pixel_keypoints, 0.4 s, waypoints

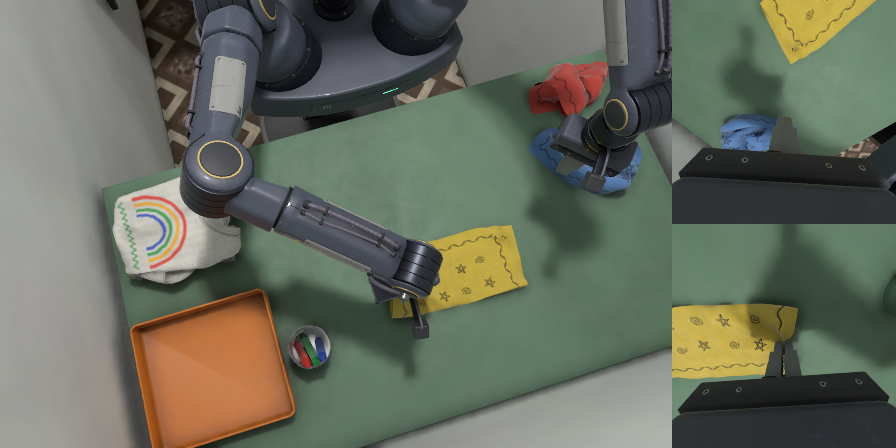R 117 121 939, 1 25 97, -96 28 -7, 2. L 407 -101 873, 0 25 97, -88 -45 12, 0. Base. Camera 984, 0 -25 -97

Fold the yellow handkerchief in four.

R568580507567591507553597506 L762372500721409500733418500
